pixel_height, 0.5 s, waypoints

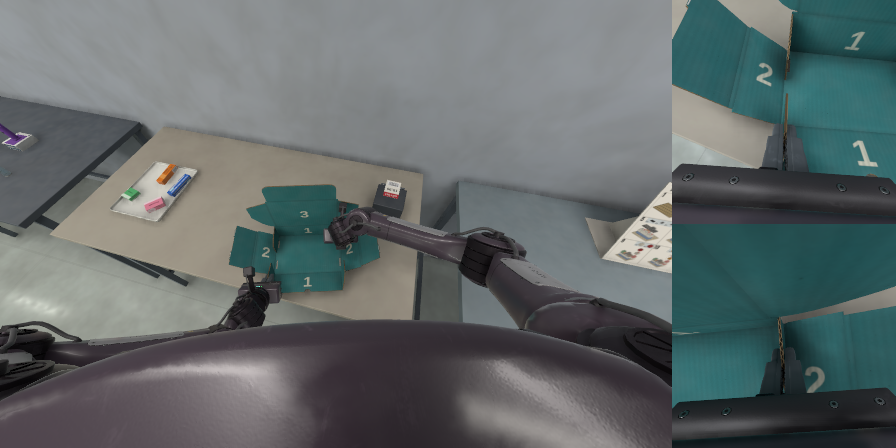R 14 741 392, -2 92 39, 100 0 3, 2. L -218 721 234, -3 73 69, 100 0 5, 2. Base. Camera 790, 0 85 52, 100 0 0

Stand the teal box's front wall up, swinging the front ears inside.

R338237048501499500498 L269270075465500498498
